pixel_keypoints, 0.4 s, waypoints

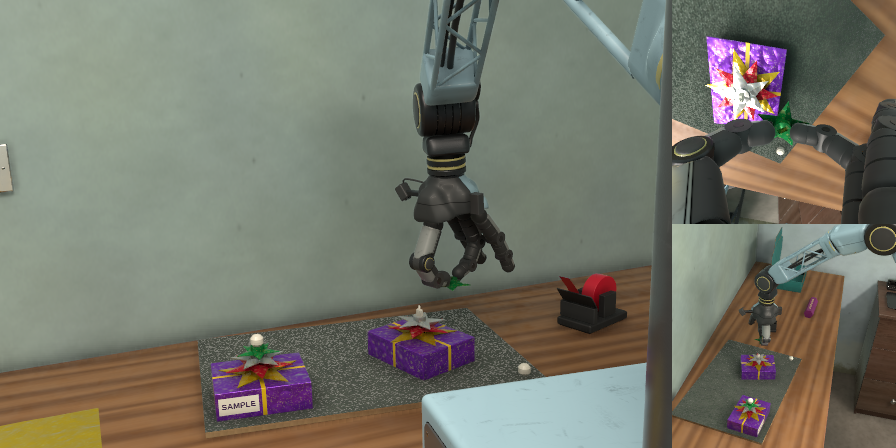R 186 90 1219, 9 96 28, 74 -25 62, 15, tips 0 -22 157, 30 111 168, 0 17 159, -30 108 169. Camera 509, -5 -97 -23

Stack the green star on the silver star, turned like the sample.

R594468486594580490597572487t500502499i500504497m500498499r500501499
